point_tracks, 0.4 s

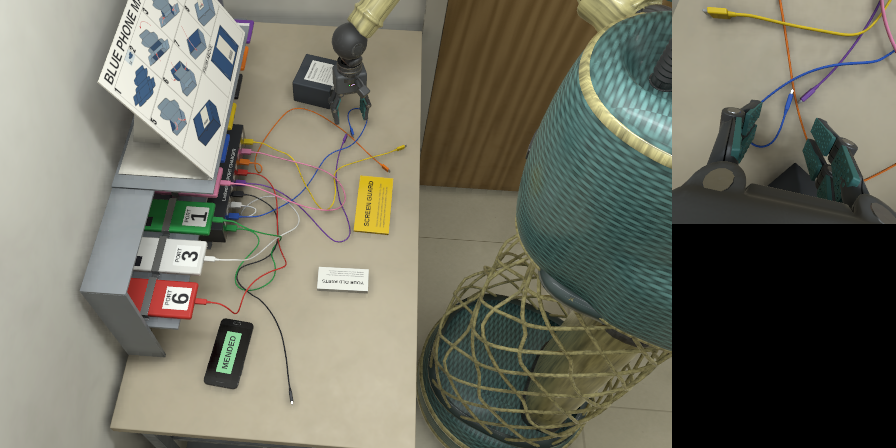R 37 -303 1765, 2 61 79, -98 18 -11, 66. Base. Camera 1396, 0 -52 -85
0: (348.6, 76.1, 1.670)
1: (364.0, 108.7, 1.770)
2: (333.2, 113.6, 1.760)
base: (0.000, 0.000, 0.000)

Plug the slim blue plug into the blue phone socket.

0: (349.0, 78.0, 1.675)
1: (357.2, 111.3, 1.773)
2: (340.7, 113.9, 1.768)
